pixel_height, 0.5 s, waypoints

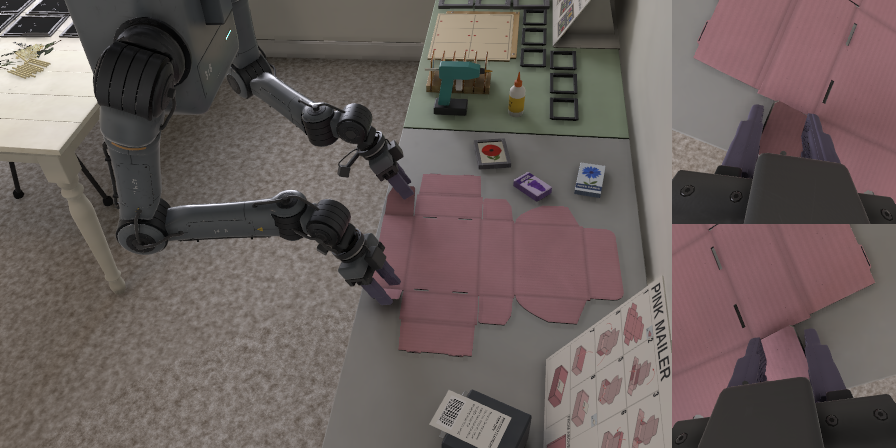R -2 1078 937, 49 86 -10, -39 12 -91, 40. L 54 1077 1251, 50 86 -8, 5 -12 -99, 40. Base. Camera 1131, -7 68 73, 99 10 0

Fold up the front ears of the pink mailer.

R391258064511499499499 L400203064490500502498 B500500500
